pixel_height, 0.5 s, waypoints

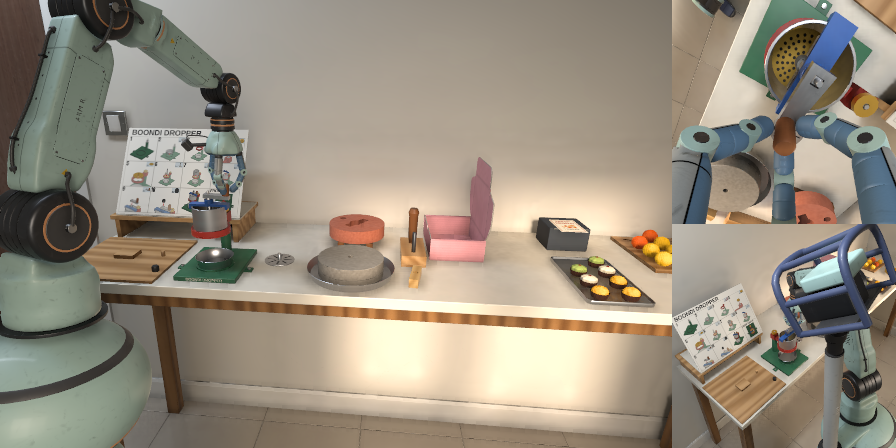R -290 287 1127, -3 100 0, 10 1 99, 21, tips 0 -18 146, 17 10 146, -14 8 146. Base. Camera 525, 0 33 95, 100 0 0

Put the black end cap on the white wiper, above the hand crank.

R224181254500501499514t500493500i505503500m493504500 B500500500
